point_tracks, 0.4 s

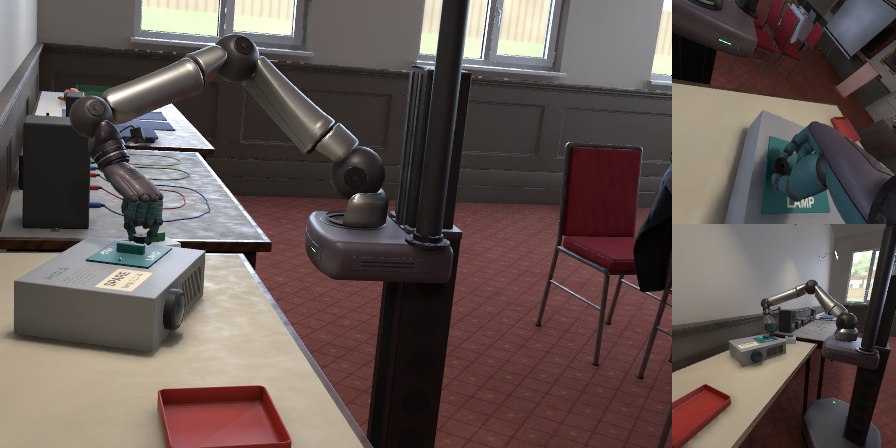R -361 21 1593, -9 97 22, 89 18 -42, 10, tips 15 29 125, 15 64 125, 6 45 63, -10 42 56, -22 42 51. Camera 539, 9 -97 -23
0: (142.6, 170.8, 1.566)
1: (133.4, 233.0, 1.599)
2: (146.4, 236.1, 1.586)
3: (0.015, 0.029, 0.125)
4: (0.015, 0.064, 0.125)
5: (0.006, 0.045, 0.063)
6: (-0.010, 0.042, 0.056)
7: (-0.022, 0.042, 0.051)

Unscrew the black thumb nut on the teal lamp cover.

0: (142.8, 170.6, 1.566)
1: (131.2, 232.3, 1.601)
2: (149.1, 236.5, 1.584)
3: (0.014, 0.020, 0.125)
4: (0.015, 0.073, 0.126)
5: (0.006, 0.045, 0.065)
6: (-0.010, 0.041, 0.057)
7: (-0.022, 0.041, 0.052)
